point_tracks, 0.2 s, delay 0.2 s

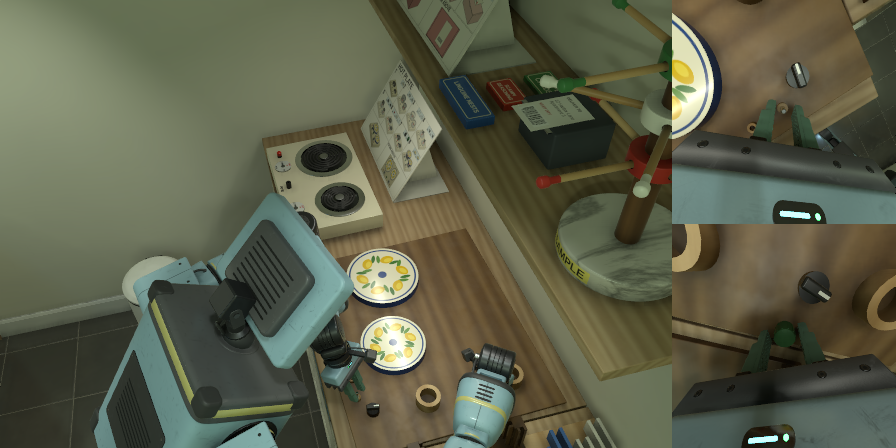R 354 444 1501, 6 71 70, 73 -51 46, 39. L 50 407 1542, 34 78 53, -52 62 -59, 24. Base. Camera 1420, -6 -71 -70
0: (490.6, 383.7, 1.417)
1: (477.1, 418.7, 1.488)
2: (492.4, 402.6, 1.514)
10: (338.8, 357.7, 1.479)
11: (351.1, 397.7, 1.529)
12: (360.1, 383.7, 1.555)
base: (0.000, 0.000, 0.000)

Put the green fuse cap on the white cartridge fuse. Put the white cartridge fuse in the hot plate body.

0: (490.5, 384.1, 1.418)
1: (477.1, 418.8, 1.489)
2: (492.5, 402.7, 1.516)
10: (338.9, 357.4, 1.478)
11: (351.3, 397.4, 1.528)
12: (360.2, 383.4, 1.554)
